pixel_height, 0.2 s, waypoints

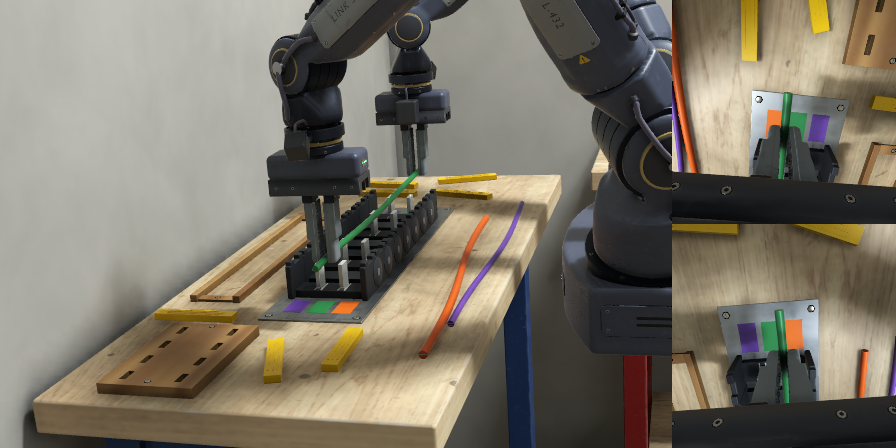R 101 340 1638, 0 100 0, 95 0 -30, 7. L -40 340 1193, 1 100 0, -96 1 29, 8. Base. Camera 421, -2 25 97, 100 8 0

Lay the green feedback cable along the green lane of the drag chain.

R408179058501500500493 L313267058500502501492 B500500500
